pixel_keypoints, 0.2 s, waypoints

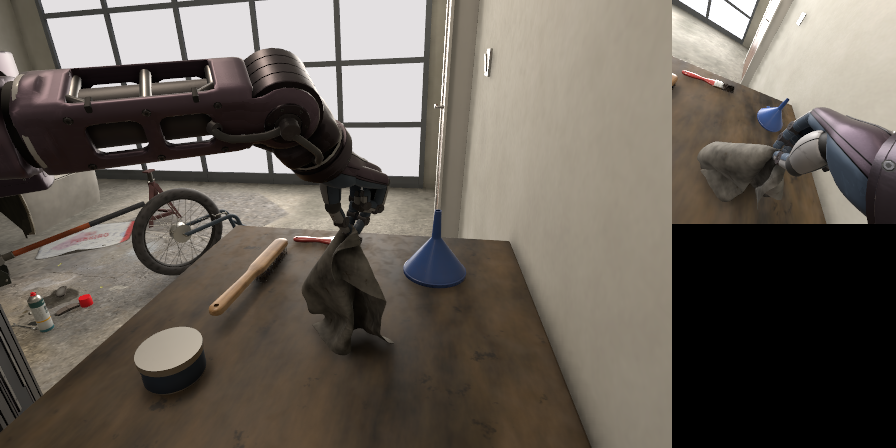R 17 3 477, 5 85 52, 67 -42 61, 0, tips 13 36 102, 19 48 104, 5 46 104, -8 36 47, -18 35 43. Camera 381, -4 -92 -40

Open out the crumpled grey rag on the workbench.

R506297572505442561515434560t500503499i500499500m500499499r500500500l500500500
